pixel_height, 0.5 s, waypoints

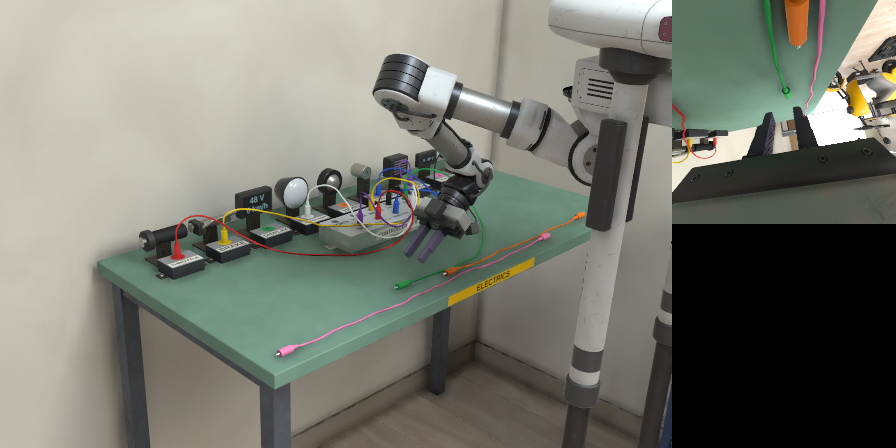R 174 672 1542, -57 63 -53, 68 0 -74, 26. Base. Camera 732, 0 37 93, 100 -1 0

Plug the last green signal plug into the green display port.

R404280014500498500500 B500500500
